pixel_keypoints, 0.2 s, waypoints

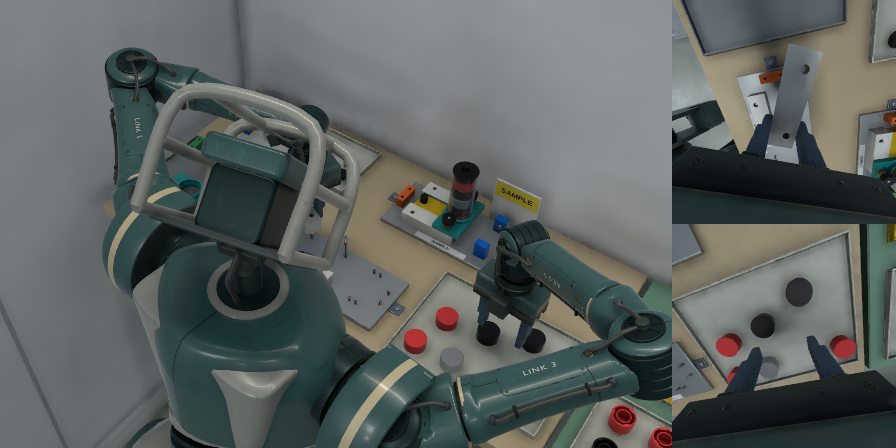R 277 174 1374, -1 70 72, 76 48 -45, 62. L -52 -16 1509, -2 68 73, 87 -34 35, 32. Base. Camera 1192, 1 -69 -72

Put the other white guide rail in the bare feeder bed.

R676585499 L495419498502481499486500497 B500500500
